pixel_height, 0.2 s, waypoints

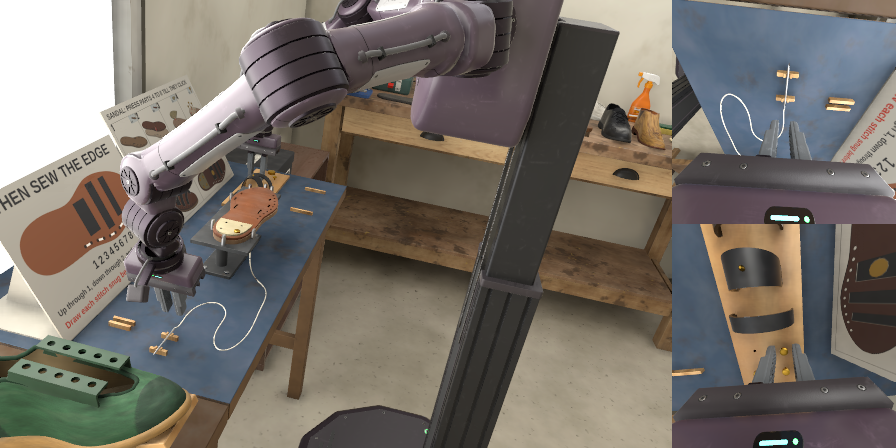R -139 617 1497, 0 100 0, -98 0 21, 22. L -193 586 801, 7 94 33, -98 0 21, 14. Base. Camera 646, 6 44 89, 99 -14 0

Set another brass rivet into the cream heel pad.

R255173029500500500478 L173304060 B500500500
